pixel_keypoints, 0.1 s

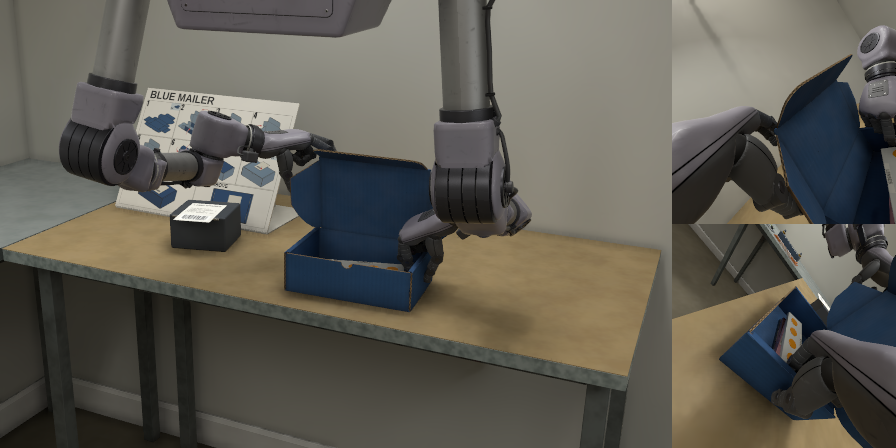R 151 92 1540, 3 86 51, -94 -15 31, 4, tips 15 33 124, 21 51 126, 5 52 125, -12 43 56, -28 40 51. L -36 -87 1619, 51 72 47, -73 65 -20, 80, tips 14 1 124, 25 -94 125, 5 -94 125, -11 -40 66, -27 -38 60. Base. Camera 1415, 1 -95 -32

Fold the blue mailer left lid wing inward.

R583493500586578500576576499t504526490i499484493m500494497r500500500l500500500 L453360494468457495504409494t504498500r500500500l500500500 B500500500
